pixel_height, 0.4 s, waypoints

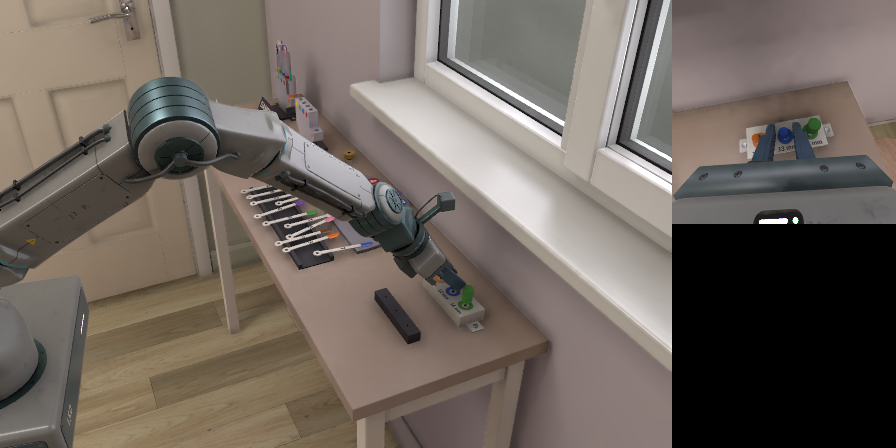R 184 718 908, 62 76 20, 30 0 -96, 24. Camera 772, -1 55 83, 100 3 0

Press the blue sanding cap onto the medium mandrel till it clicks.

R452274060500500501499
